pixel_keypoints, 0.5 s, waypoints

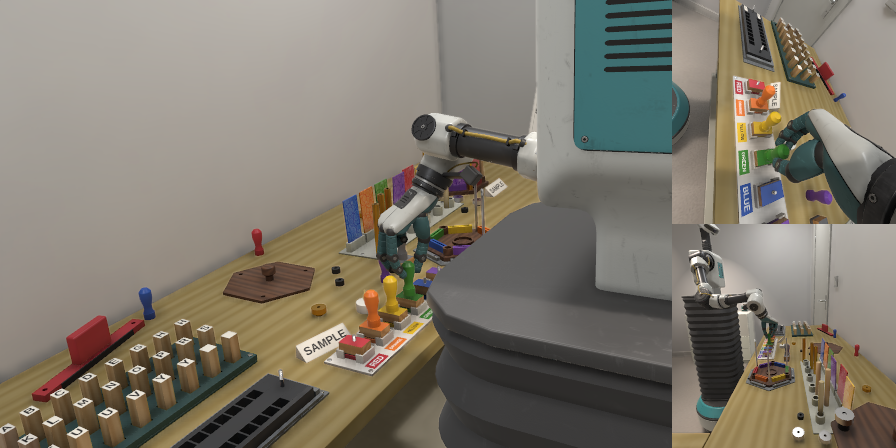R 125 77 1191, 11 94 32, -94 21 -29, 15, tips 14 30 124, 23 61 125, 5 60 125, -10 43 56, -22 42 51. Base. Camera 546, -10 -94 -32

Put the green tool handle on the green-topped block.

R566466500575566490565563508t503525491i498488496m500488495r500500500l500500500 B500500500
